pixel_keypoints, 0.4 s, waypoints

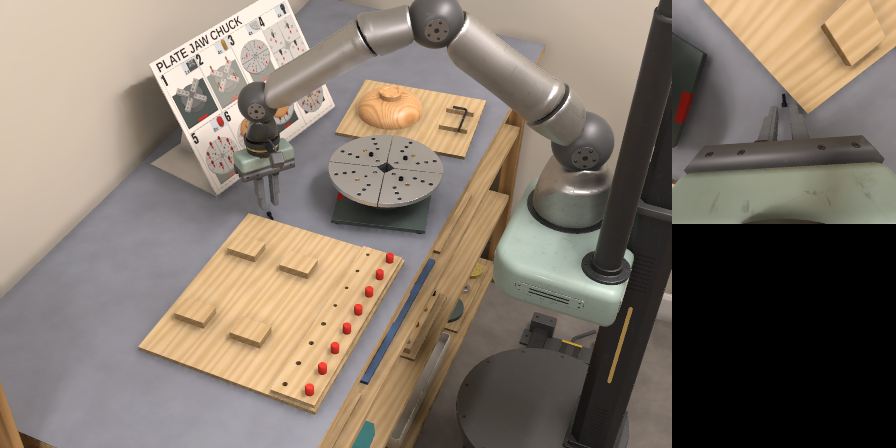R -137 -48 1863, 4 81 59, -88 30 -36, 16. Base. Camera 1205, 0 -76 -65

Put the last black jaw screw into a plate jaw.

R429393498440462502424470502
